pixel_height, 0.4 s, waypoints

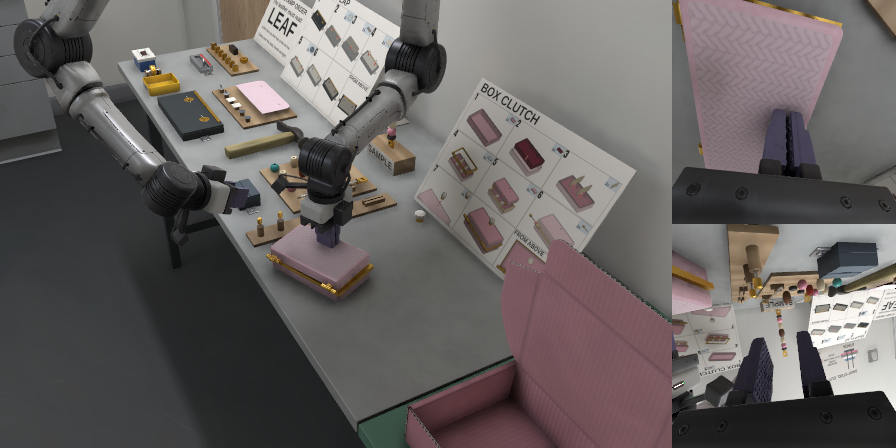R -193 747 1128, 53 50 68, -79 0 61, 26. L -10 802 1063, 3 100 4, 61 -5 79, 3. Base. Camera 871, 0 59 81, 100 -1 0

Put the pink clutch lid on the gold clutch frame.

R233193124 L327238065498501500497
